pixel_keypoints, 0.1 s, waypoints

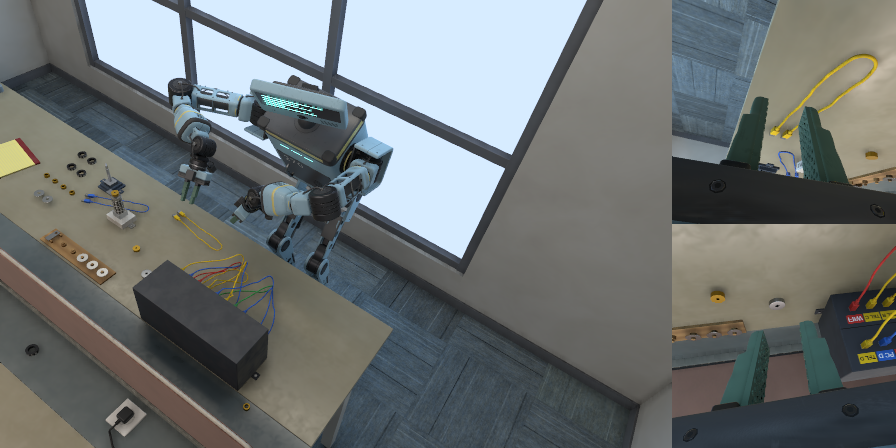R -559 -93 1889, -33 94 13, 92 34 -17, 27. L -393 -25 1968, -57 37 73, -43 62 -65, 27. Base. Camera 1568, 12 -68 -72

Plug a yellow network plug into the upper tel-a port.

R361418500347459499357466499 L403463514389485518397476517 B500500500
